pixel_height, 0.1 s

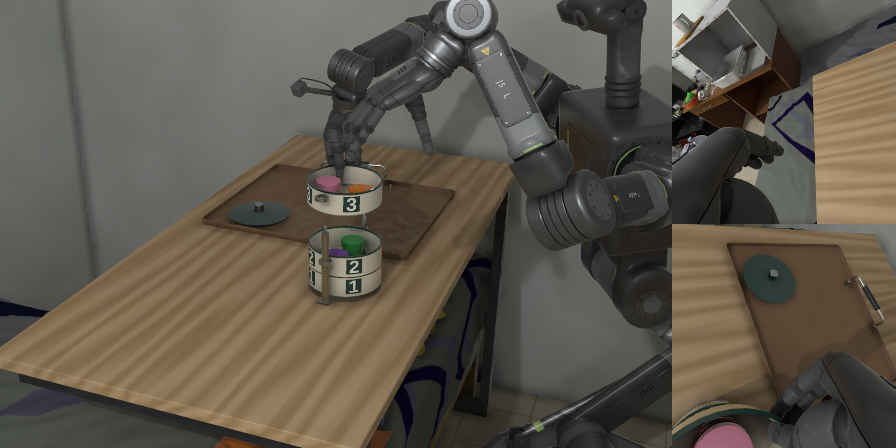R 9 614 1631, 8 94 -34, -23 35 91, 0, tips 15 40 124, 20 55 126, 4 54 125, -12 47 121, -27 51 109. L 83 409 1190, 0 100 0, 100 0 8, 96, tips 15 12 123, 21 -106 124, 4 -106 125, -13 -107 122, -28 -104 102. Base. Camera 832, 0 41 91, 100 -1 0

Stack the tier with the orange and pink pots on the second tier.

R337180201495494499500t500514495i500489496m501495497r500500500l500500500 L389147424 B500500500
